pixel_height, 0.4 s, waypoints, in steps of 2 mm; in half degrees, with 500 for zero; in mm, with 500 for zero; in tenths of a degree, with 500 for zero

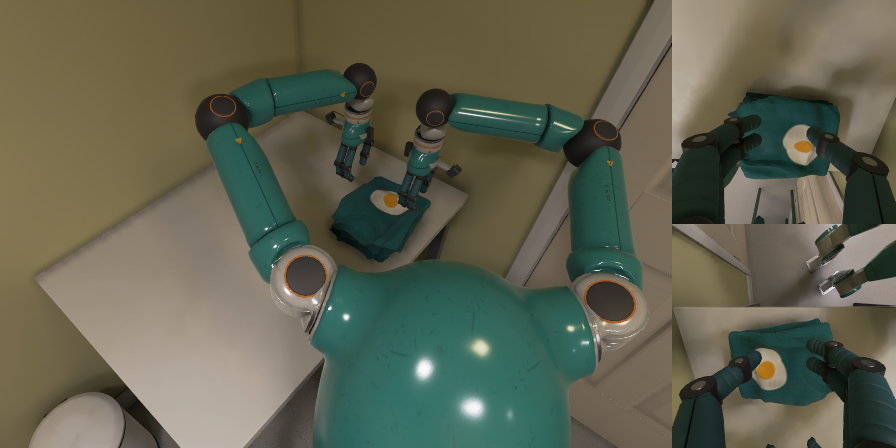R 192 694 703, 0 100 0, -60 0 -80, 49, tips 0 -34 145, 12 32 147, -12 33 147. L 52 695 804, 0 100 1, 60 -1 80, 49, tips 0 34 145, 12 -33 147, -12 -32 147. Base. Camera 1646, 0 75 66, 100 -1 0

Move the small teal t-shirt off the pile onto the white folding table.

R413197473500485499501t500500500i500500500m500500500 L351168475500485500499t500500500i500500500m500500500 B500500500
